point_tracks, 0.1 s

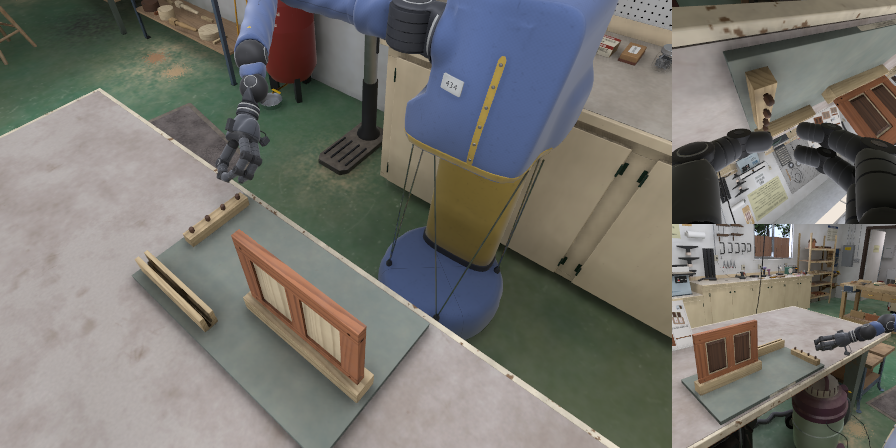R -270 -112 1117, -19 96 -19, 71 0 -70, 25, tips 0 -25 159, 15 23 160, -15 23 160. Base. Camera 890, -3 -64 -77
0: (240.9, 136.5, 1.140)
1: (225.7, 180.2, 1.133)
2: (235.2, 178.9, 1.101)
3: (0.000, -0.025, 0.159)
4: (0.015, 0.023, 0.160)
5: (-0.015, 0.023, 0.160)
base: (0.000, 0.000, 0.000)

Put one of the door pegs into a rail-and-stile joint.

0: (237.5, 131.7, 1.120)
1: (226.3, 177.4, 1.137)
2: (236.0, 178.0, 1.105)
4: (0.015, 0.024, 0.161)
base: (0.000, 0.000, -0.001)
